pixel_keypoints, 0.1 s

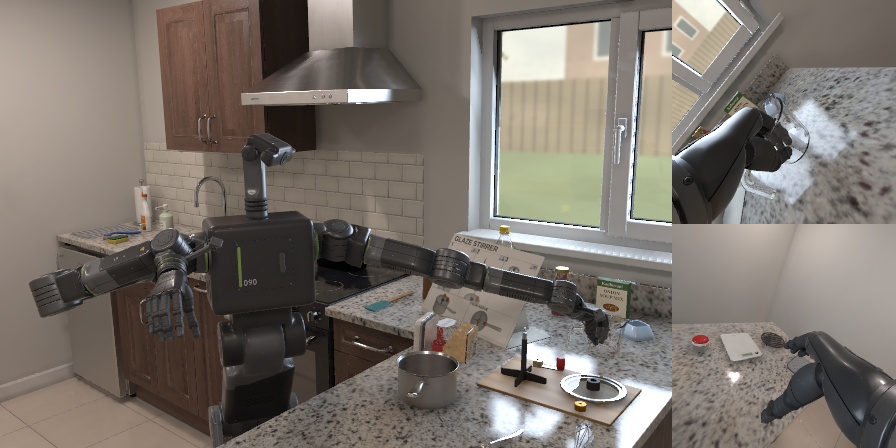R -294 214 1241, 31 93 -19, -10 -17 -98, 96, tips 15 -12 123, 21 106 124, 4 106 125, -13 107 122, -28 104 102. L 736 331 1783, 21 90 39, -83 38 -42, 0, tips 16 -45 123, 21 -62 125, 5 -56 126, -12 -57 120, -27 -63 109. Base. Camera 744, -3 -98 -19

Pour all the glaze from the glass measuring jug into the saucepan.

R335574500t500500500i500500500m500500500r500500500l500500500 L755619500755675500759670500t498476487i500514495m500509495r500503499l499501500 B500500500
